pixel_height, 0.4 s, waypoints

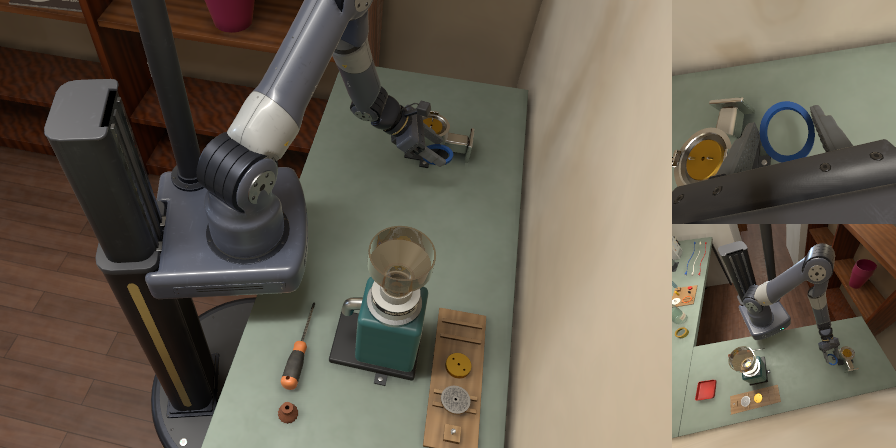R 250 1045 1036, 76 64 -2, -2 -1 -100, 62. Base. Camera 1164, 1 79 61, 100 -1 0

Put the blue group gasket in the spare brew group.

R430121127500466500499
